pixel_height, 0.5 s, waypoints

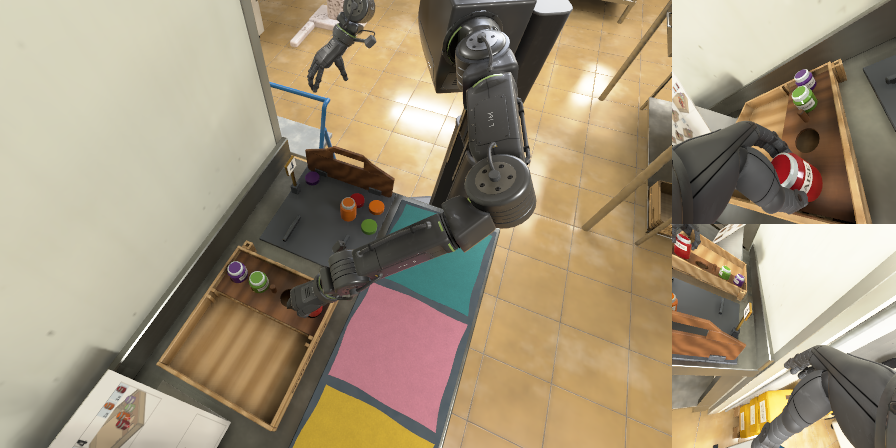R -39 635 867, 0 100 0, -90 0 -43, 81, tips 13 -10 103, 18 89 104, 3 90 105, -11 90 102, -24 88 86. L -89 777 267, 3 100 4, 99 -3 17, 38, tips 13 -9 104, 20 -59 105, 6 -60 105, -8 -36 47, -19 -35 43. Base. Camera 857, -3 85 52, 100 3 0

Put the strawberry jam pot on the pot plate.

R329082222 L309305058500500500485t501481497i499510498m500509497r500501501l500500500 B500500500
